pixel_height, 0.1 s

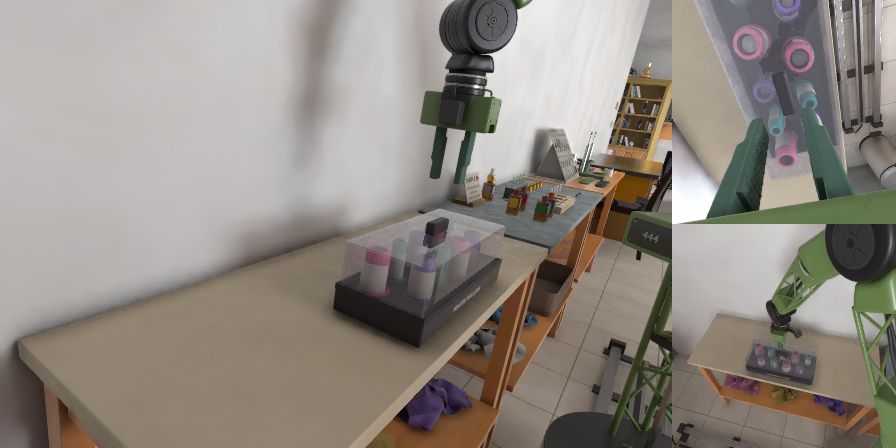R 199 124 723, 0 100 0, 80 0 -60, 32. Base. Camera 332, 3 29 96, 99 -11 0

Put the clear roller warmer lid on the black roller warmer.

done
